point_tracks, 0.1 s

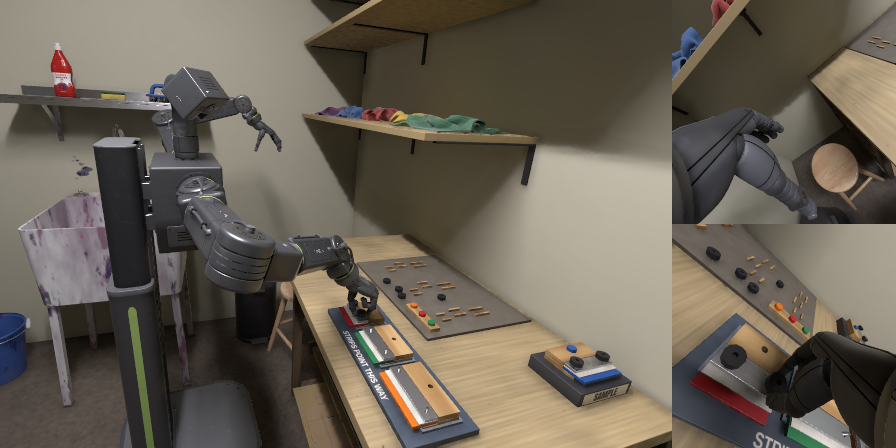R 68 227 928, -5 95 31, 97 -3 24, 14, tips 12 20 104, 13 56 106, 6 37 59, -8 34 53, -18 33 47. L -287 -314 1506, -6 95 31, -92 7 -39, 81, tips 13 10 103, 18 -89 104, 3 -90 105, -11 -90 102, -24 -88 86. Base. Camera 559, 6 -95 -31
0: (364.7, 268.6, 0.891)
1: (354.9, 311.2, 0.924)
2: (367.5, 310.1, 0.932)
3: (0.012, 0.020, 0.104)
4: (0.013, 0.056, 0.106)
5: (0.006, 0.037, 0.059)
6: (-0.008, 0.034, 0.053)
7: (-0.018, 0.033, 0.047)
10: (266.9, 118.6, 1.469)
11: (254.9, 148.2, 1.486)
12: (278.6, 148.4, 1.526)
13: (0.013, 0.010, 0.103)
14: (0.018, -0.089, 0.104)
15: (0.003, -0.090, 0.105)
16: (-0.011, -0.090, 0.102)
17: (-0.024, -0.088, 0.086)
base: (0.000, 0.000, 0.000)

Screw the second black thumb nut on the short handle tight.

0: (364.7, 268.4, 0.891)
1: (354.3, 311.1, 0.924)
2: (368.1, 309.9, 0.933)
3: (0.008, 0.018, 0.104)
4: (0.017, 0.058, 0.106)
10: (266.9, 118.7, 1.469)
11: (254.9, 148.2, 1.486)
12: (278.6, 148.4, 1.526)
